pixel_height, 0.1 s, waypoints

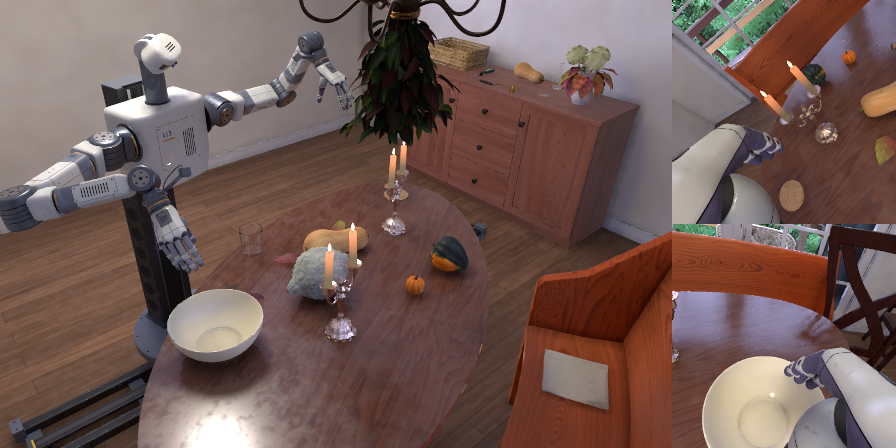R -367 823 1183, 39 91 12, 32 -1 -95, 96, tips 15 -12 123, 21 106 124, 4 106 125, -13 107 122, -28 104 102. L -13 681 1915, 0 100 0, -80 0 60, 96, tips 15 12 123, 21 -106 124, 4 -106 125, -13 -107 122, -28 -104 102. Base. Camera 1045, 0 53 85, 100 0 0

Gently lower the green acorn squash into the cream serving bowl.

R195250223500500500500 L331102363500500500500 B523590572
